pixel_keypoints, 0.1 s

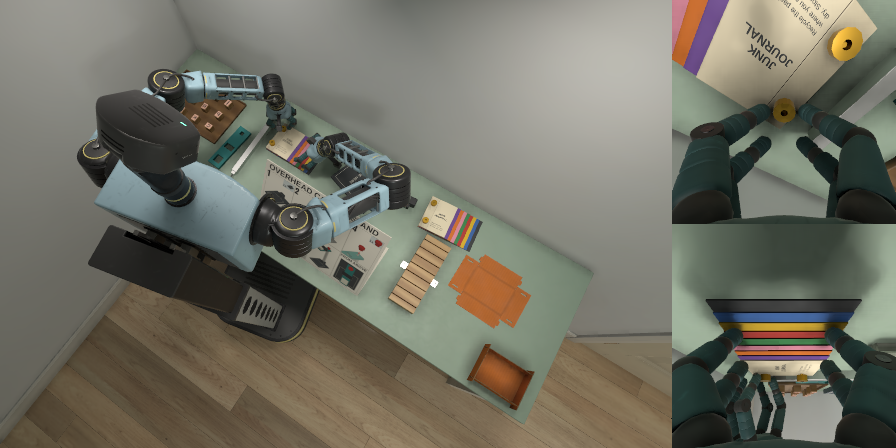R -102 -254 1359, -47 -5 88, -54 81 -24, 76, tips 19 -46 131, 19 46 131, -19 46 131, -19 -46 131. L -194 -370 1392, 1 22 98, -100 7 0, 25, tips 19 21 131, 19 -21 131, -19 -21 131, -19 21 131. Base. Camera 2009, -2 -30 -95

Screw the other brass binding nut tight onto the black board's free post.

R485389505477382503464407506t501502500i500495501m500501500r500500500 L441323500442349500452347500t500496500i500505500m500504500r500496500 B500500500
